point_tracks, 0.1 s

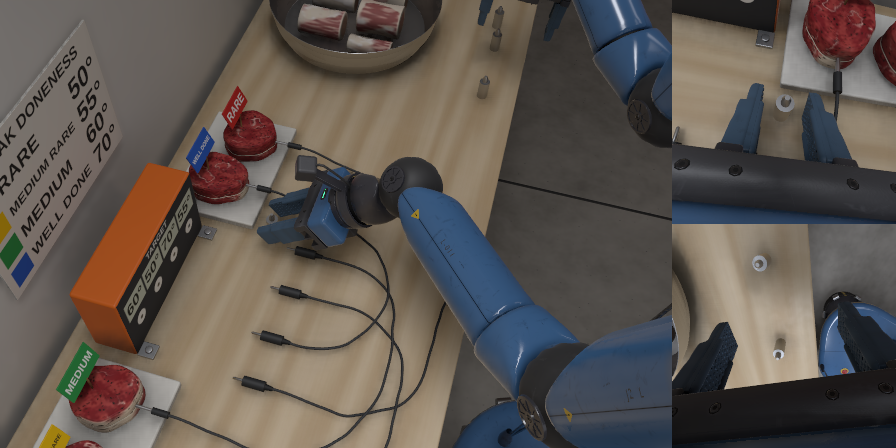R 282 -316 1158, -6 51 86, 96 26 -8, 94. L -83 -5 1015, -77 17 62, 29 -77 56, 38. Base. Camera 848, 1 -59 -81
0: (538.2, -41.8, 1.055)
1: (479.7, 12.3, 1.163)
2: (551.4, 29.5, 1.153)
10: (342.4, 203.7, 0.940)
11: (281.6, 203.7, 1.031)
12: (267.5, 236.2, 0.998)
base: (0.000, 0.000, 0.000)

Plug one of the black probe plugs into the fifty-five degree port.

10: (345.5, 203.0, 0.936)
11: (284.3, 203.2, 1.027)
12: (270.1, 235.7, 0.994)
